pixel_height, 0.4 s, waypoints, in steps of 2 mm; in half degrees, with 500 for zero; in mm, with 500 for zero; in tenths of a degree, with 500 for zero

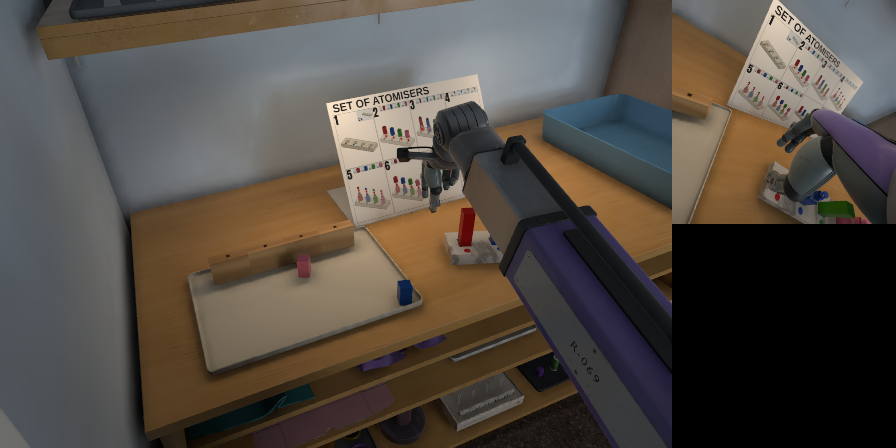R 165 507 799, -1 100 0, 2 0 100, 36, tips 15 22 122, 23 73 123, 6 73 123, -8 31 78, -18 32 70. Base. Camera 1466, -3 57 82, 100 5 0

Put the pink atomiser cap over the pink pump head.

R354211473500505500500t500500500i500500500m500499500r500500499l500500501 B500500500
